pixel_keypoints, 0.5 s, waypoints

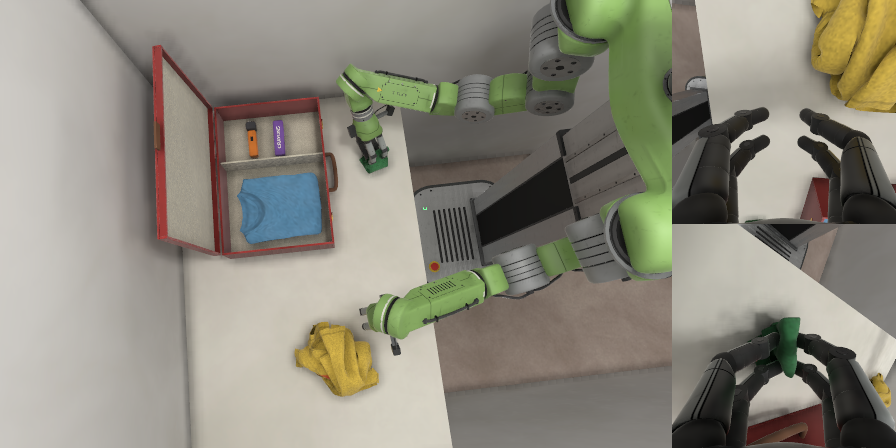R 114 -203 1282, 27 62 74, 42 62 -67, 5, tips 18 -10 145, 18 12 146, -18 11 146, -18 -8 145. L 120 236 1121, 1 20 98, -98 20 -3, 33, tips 18 25 147, 18 -25 147, -18 -25 147, -18 25 147. Base. Camera 1257, -1 -19 -98

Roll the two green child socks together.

R527346498535391498537396503t500513493i500477488m500477488r500519490 L550634500534638500556630500t500499500i500501500m500501500r500500500 B500500500
